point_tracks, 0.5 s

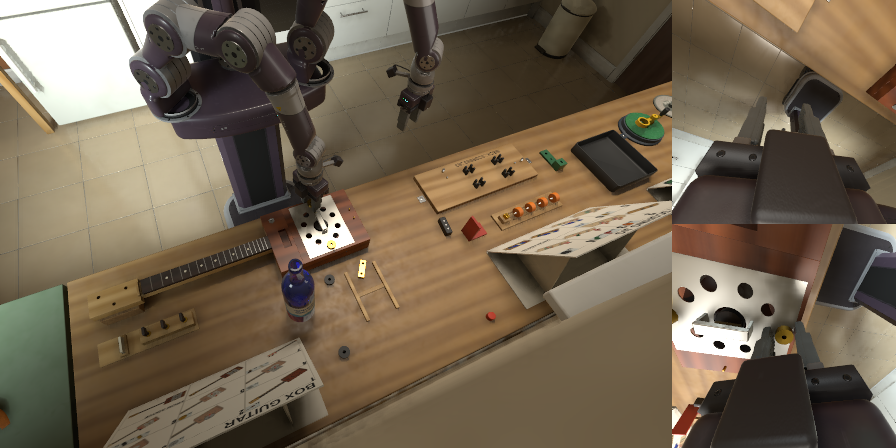R -73 -65 1047, -4 50 86, -71 -62 33, 32. L 218 -312 1072, -6 49 87, -72 58 -38, 48. Base. Camera 948, 5 -50 -86
0: (309.4, 176.3, 0.944)
1: (316.3, 206.4, 1.039)
2: (304.2, 196.0, 1.056)
10: (417.2, 87.7, 0.968)
11: (399.5, 125.6, 1.059)
12: (413.9, 115.2, 1.085)
base: (0.000, 0.000, 0.000)

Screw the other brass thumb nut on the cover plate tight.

0: (309.7, 176.2, 0.943)
1: (318.5, 198.3, 1.053)
2: (302.2, 203.8, 1.041)
10: (417.2, 87.6, 0.968)
11: (399.5, 125.5, 1.059)
12: (413.9, 115.2, 1.085)
